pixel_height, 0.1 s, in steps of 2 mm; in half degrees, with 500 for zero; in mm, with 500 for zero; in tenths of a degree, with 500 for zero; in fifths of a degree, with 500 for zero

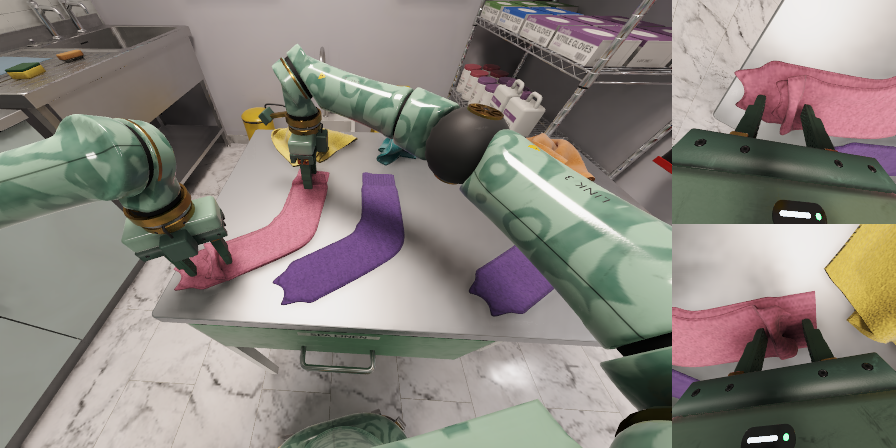R -63 342 438, 0 100 0, 10 0 99, 48. L -222 343 200, 0 100 0, 91 0 41, 48. Base. Head -12 50. Camera 1204, 0 77 64, 100 0 0

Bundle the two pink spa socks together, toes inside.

R309174431500501500510 L205262431500500500510 B500500500
